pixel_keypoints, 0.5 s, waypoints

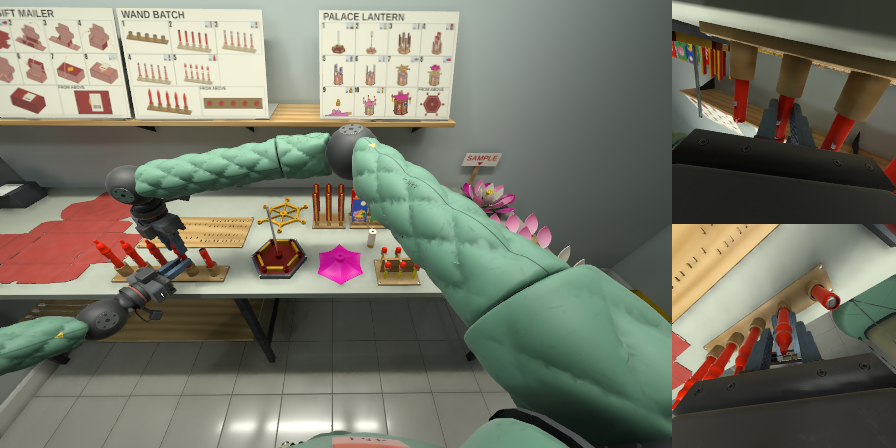R -459 68 645, 0 75 67, 94 23 -25, 33. L -462 113 680, 40 -53 75, -92 -27 29, 18. Base. Camera 614, 1 -75 -66

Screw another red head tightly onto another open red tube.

R319486501331541469351527532 L307598501346553497351556505 B500500500
